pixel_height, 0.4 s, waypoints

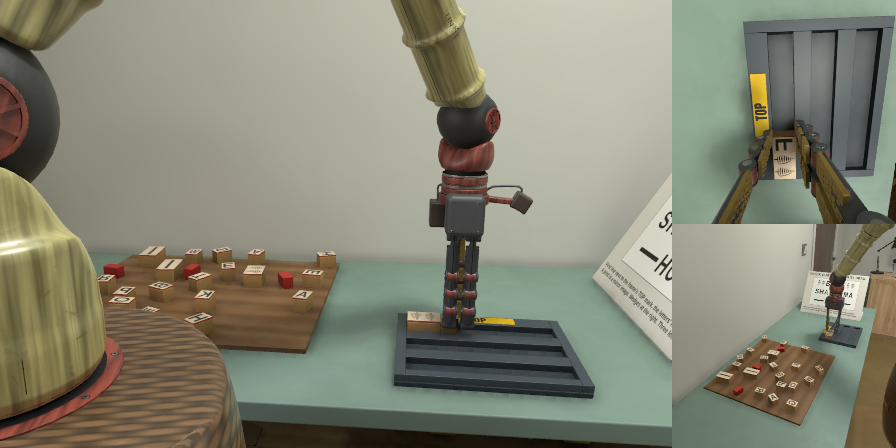R 180 338 824, 0 100 0, -12 0 -99, 33. Base. Camera 386, 0 25 97, 100 0 0

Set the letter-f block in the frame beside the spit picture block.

R456312042500500500511 B500500500
